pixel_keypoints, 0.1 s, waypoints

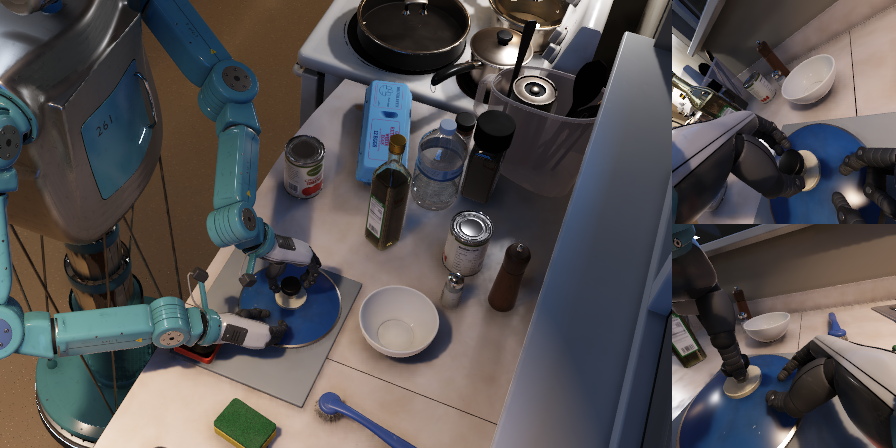R -119 181 1669, 38 -11 92, 85 44 -30, 10, tips 18 29 124, 16 64 124, 6 44 73. L -84 112 1674, -6 64 77, -93 24 -27, 42, tips 15 -18 124, 23 -75 125, 6 -75 125. Camera 1448, 6 -63 -77

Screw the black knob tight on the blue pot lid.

R406663503428637504444650503t497497501i499503501m500500500 L456531501441596501469584501t500500501i500501500m500501500
